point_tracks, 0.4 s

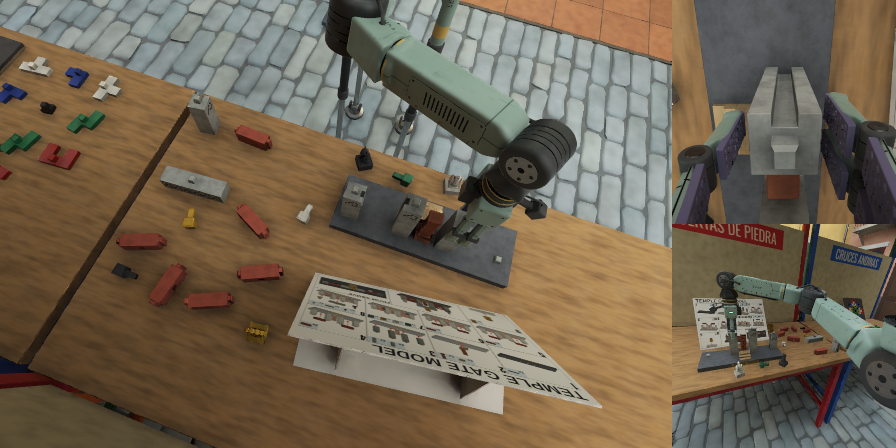R 246 -1 683, -5 36 93, -34 87 -36, 53. Base. Camera 761, 5 -36 -93
0: (490.6, 195.7, 0.572)
1: (466.0, 206.5, 0.696)
2: (458.0, 239.2, 0.671)
base: (0.000, 0.000, 0.000)

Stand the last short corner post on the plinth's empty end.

0: (493.6, 192.6, 0.561)
1: (468.0, 204.3, 0.686)
2: (460.0, 237.3, 0.660)
